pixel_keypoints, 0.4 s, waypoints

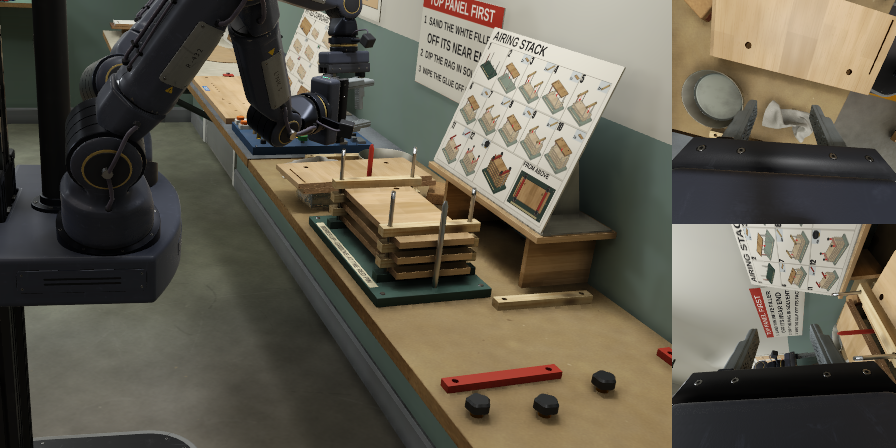R 51 -218 1462, 67 -23 70, -7 93 37, 64. L 20 -273 1865, 2 98 22, -85 13 -52, 66. Base. Camera 606, 8 -93 -36

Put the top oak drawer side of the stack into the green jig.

R481331502529284502525352502 L507243501 B437551421
